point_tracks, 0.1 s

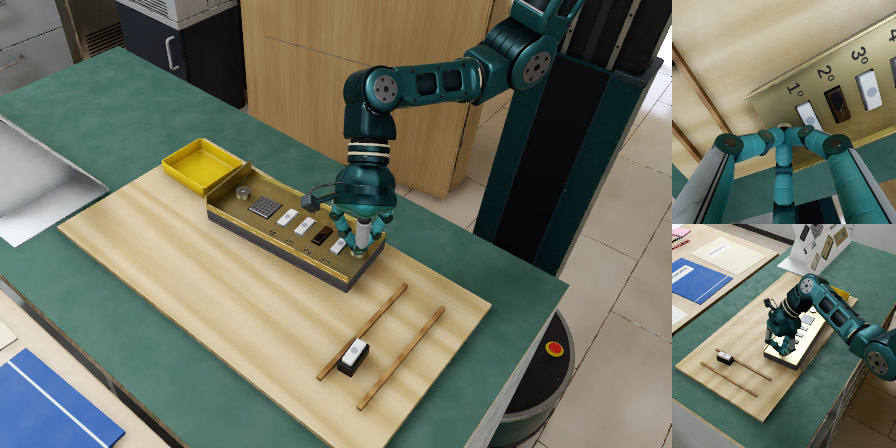R 37 30 927, -5 71 70, 2 -70 72, 2, tips 0 -9 151, 8 5 151, -8 5 151. Base. Camera 1591, 4 -71 -70
0: (364.9, 184.2, 0.844)
1: (358.1, 246.8, 0.919)
2: (358.0, 236.9, 0.935)
3: (0.000, -0.009, 0.151)
4: (0.008, 0.005, 0.151)
5: (-0.008, 0.005, 0.151)
base: (0.000, 0.000, 0.000)

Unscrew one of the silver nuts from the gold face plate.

0: (363.3, 190.0, 0.852)
1: (362.3, 252.1, 0.928)
2: (353.4, 240.4, 0.945)
3: (0.000, -0.012, 0.153)
4: (0.011, 0.007, 0.153)
5: (-0.010, 0.006, 0.153)
